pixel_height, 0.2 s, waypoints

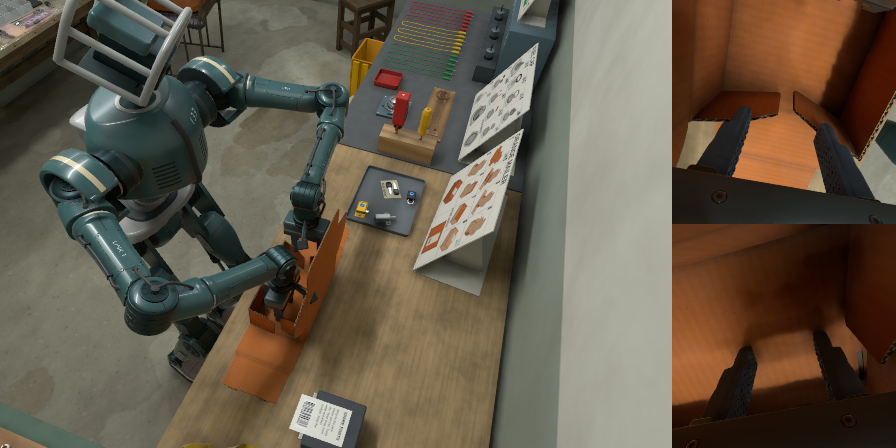R -80 1085 616, 1 100 0, -34 0 -94, 49. L -25 1013 753, 2 100 0, -95 2 30, 55. Base. Camera 1100, 4 77 64, 100 -5 0

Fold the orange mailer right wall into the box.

R283310004501500500501 L308252077499500499499 B500500500
